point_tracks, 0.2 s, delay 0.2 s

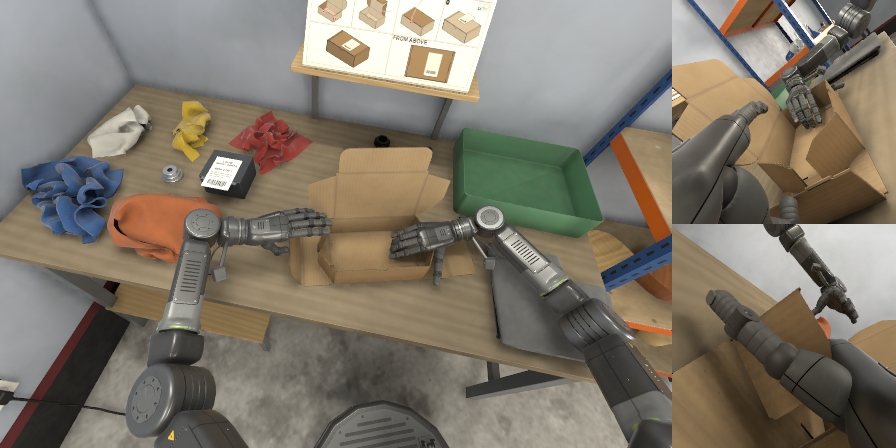R 196 81 855, -58 38 72, -79 -2 -61, 32, tips 115 53 52, 22 106 124, 3 95 125, -13 87 121, -29 103 103. L -94 56 750, 47 38 80, -86 41 30, 96, tips 16 -22 106, 26 -141 99, 5 -151 104, -18 -144 99, -37 -121 88. Base. Camera 734, 6 -55 -83
0: (441.0, 236.9, 0.768)
1: (411.4, 251.6, 0.871)
2: (399.3, 252.3, 0.839)
3: (0.115, 0.053, 0.052)
4: (0.022, 0.106, 0.124)
5: (0.003, 0.095, 0.125)
6: (-0.013, 0.087, 0.121)
7: (-0.029, 0.103, 0.103)
10: (264.5, 227.7, 0.654)
11: (277.4, 254.8, 0.767)
12: (316.4, 236.2, 0.732)
13: (0.016, -0.022, 0.106)
14: (0.026, -0.141, 0.099)
15: (0.005, -0.151, 0.104)
16: (-0.018, -0.144, 0.099)
17: (-0.037, -0.121, 0.088)
base: (0.000, 0.000, 0.000)

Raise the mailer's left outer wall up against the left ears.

0: (438.9, 239.8, 0.779)
1: (409.6, 254.8, 0.881)
2: (397.8, 255.3, 0.849)
3: (0.115, 0.054, 0.051)
4: (0.022, 0.108, 0.123)
5: (0.003, 0.095, 0.124)
7: (-0.028, 0.104, 0.103)
10: (255.5, 237.8, 0.680)
11: (254.8, 262.3, 0.791)
12: (297.8, 254.1, 0.775)
13: (0.016, -0.017, 0.107)
15: (0.005, -0.153, 0.102)
16: (-0.018, -0.145, 0.097)
17: (-0.038, -0.123, 0.086)
